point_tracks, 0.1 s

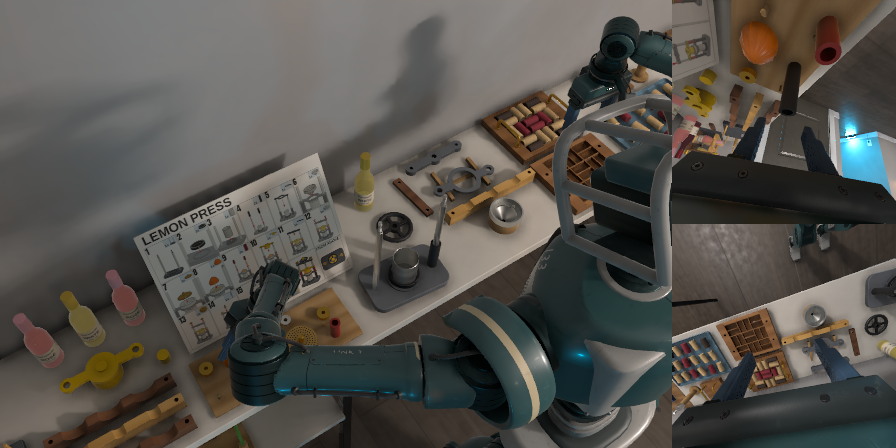R 521 -217 1369, 1 58 81, -90 37 -25, 82. L -198 275 1284, -46 83 33, 72 56 -41, 50. Base. Camera 1321, -1 -58 -81
0: (603.1, 74.6, 1.271)
1: (604.0, 110.8, 1.382)
2: (564.9, 126.8, 1.356)
10: (259.2, 315.5, 1.245)
11: (245.6, 375.2, 1.270)
12: (221.8, 352.0, 1.298)
base: (0.000, 0.000, 0.000)

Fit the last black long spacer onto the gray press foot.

0: (603.0, 74.5, 1.271)
1: (603.9, 110.8, 1.382)
2: (564.8, 126.8, 1.356)
10: (259.9, 320.1, 1.259)
11: (245.3, 378.0, 1.285)
12: (223.8, 357.0, 1.311)
